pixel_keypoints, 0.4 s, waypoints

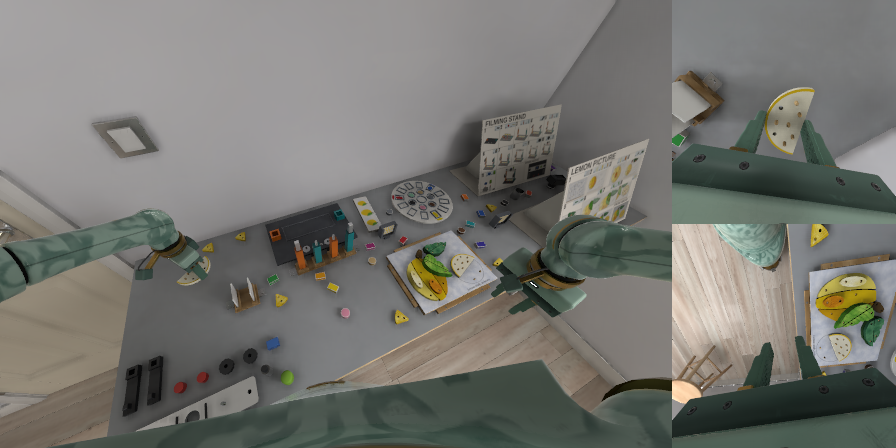R 368 164 482, 1 64 77, -49 -67 56, 32. L -415 138 663, -1 64 77, -87 -38 31, 49. Base. Head -8 50. Camera 667, 0 -64 -77

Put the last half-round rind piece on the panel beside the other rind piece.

R709573498680628498658597498 L370529373382559393396577388 B500500500
